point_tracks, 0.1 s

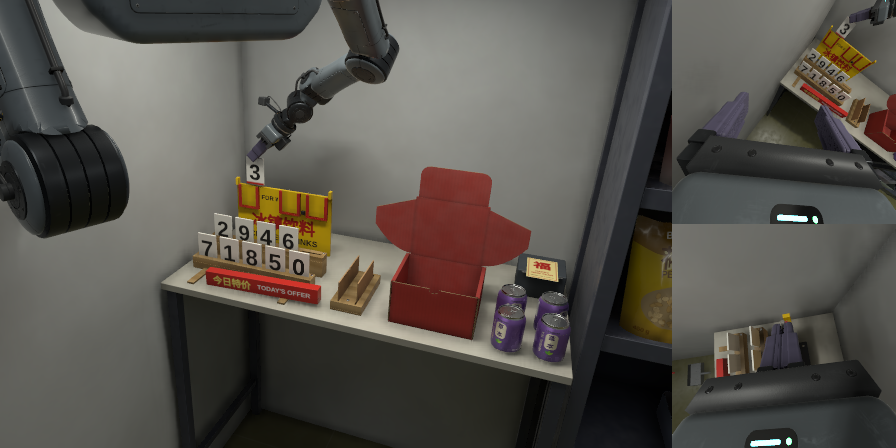R -235 -197 1545, -67 56 49, 34 -36 87, 4. L -467 -108 960, -2 29 96, 99 -12 6, 94. Base. Camera 711, 4 -92 -39
0: (278.7, 127.1, 1.486)
1: (251.0, 155.3, 1.535)
2: (254.9, 153.3, 1.556)
10: (38.9, 131.8, 0.845)
11: (105.5, 158.4, 0.964)
12: (40.3, 165.9, 0.957)
base: (0.000, 0.000, 0.000)

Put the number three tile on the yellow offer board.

0: (276.8, 127.3, 1.488)
1: (249.6, 155.2, 1.539)
2: (252.9, 153.5, 1.556)
10: (38.9, 131.8, 0.845)
11: (105.5, 158.4, 0.963)
12: (40.3, 165.9, 0.957)
